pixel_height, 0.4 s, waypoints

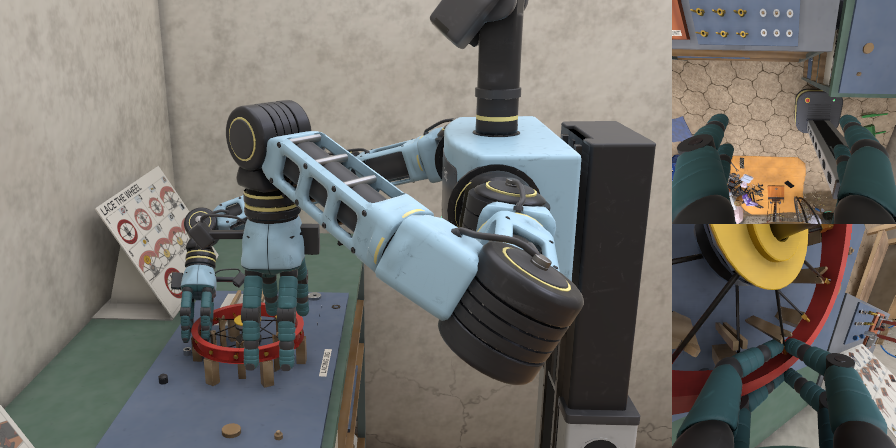R -279 598 1223, 0 76 -65, 11 -65 -76, 0, tips 18 -8 130, 19 8 130, -19 6 129, -19 -6 129. L -71 350 726, 0 100 0, 8 0 100, 112, tips 19 66 131, 19 -66 131, -19 -66 131, -19 66 131. Base. Camera 683, -1 30 95, 100 2 0

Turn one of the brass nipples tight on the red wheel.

R196334090549483527500t500505498i500487494m500491496r500509495 L278328334500500500500 B500500500
